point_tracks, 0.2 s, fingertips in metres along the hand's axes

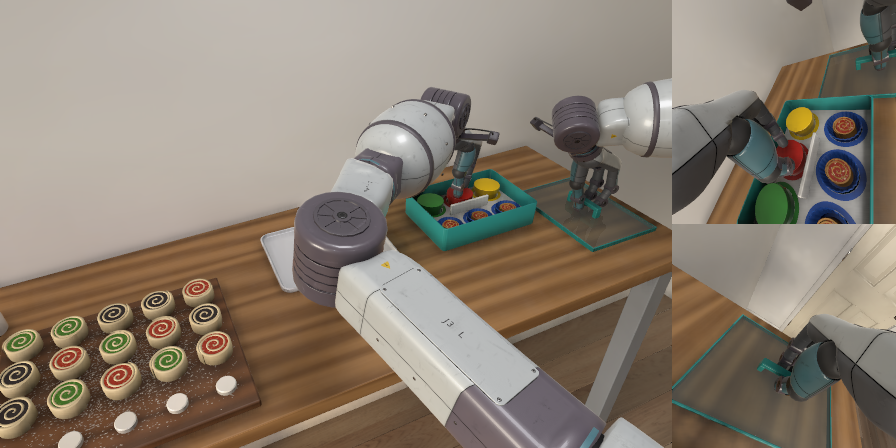R 570 -52 1143, 4 81 58, 93 -25 28, 9, tips 21 43 154, 30 72 155, 6 72 155. L 290 -91 1153, 5 81 58, -47 53 -70, 9, tips 21 -36 153, 23 -78 155, 9 -54 92. Camera 676, -5 -81 -58
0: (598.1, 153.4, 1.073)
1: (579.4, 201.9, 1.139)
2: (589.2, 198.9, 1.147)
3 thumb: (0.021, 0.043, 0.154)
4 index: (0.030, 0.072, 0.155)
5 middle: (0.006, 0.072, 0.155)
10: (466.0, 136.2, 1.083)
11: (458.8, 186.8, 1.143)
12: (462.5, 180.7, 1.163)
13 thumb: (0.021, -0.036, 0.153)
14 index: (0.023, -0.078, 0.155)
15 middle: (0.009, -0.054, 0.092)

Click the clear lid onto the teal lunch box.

0: (597.5, 153.4, 1.075)
1: (580.4, 201.3, 1.141)
2: (587.3, 199.3, 1.147)
3 thumb: (0.022, 0.055, 0.151)
4 index: (0.030, 0.068, 0.153)
5 middle: (0.006, 0.067, 0.153)
10: (464.6, 142.7, 1.093)
11: (457.9, 192.1, 1.154)
12: (460.9, 187.1, 1.171)
13 thumb: (0.022, -0.041, 0.152)
14 index: (0.024, -0.073, 0.154)
15 middle: (0.009, -0.054, 0.091)
